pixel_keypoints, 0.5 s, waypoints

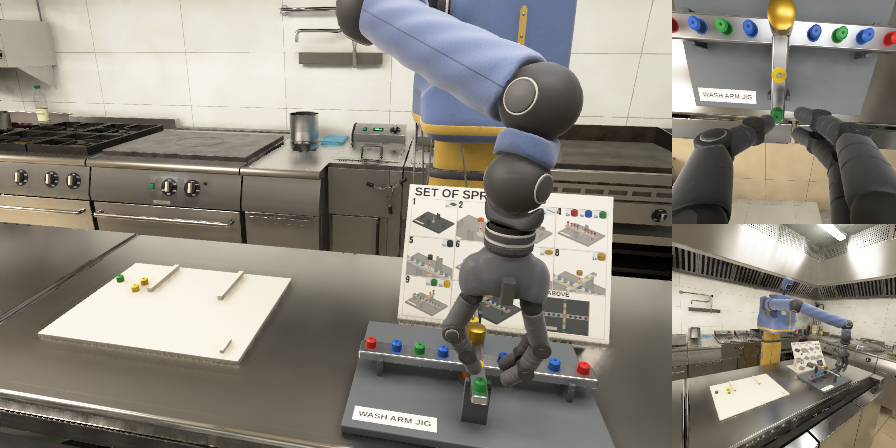R 218 195 661, 0 93 36, 98 7 -20, 23, tips 0 -23 177, 15 22 178, -15 22 179. Base. Camera 565, 0 -93 -36

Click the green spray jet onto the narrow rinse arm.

R673608503643716504679723503t500500500i500501500m500501500 B500500500
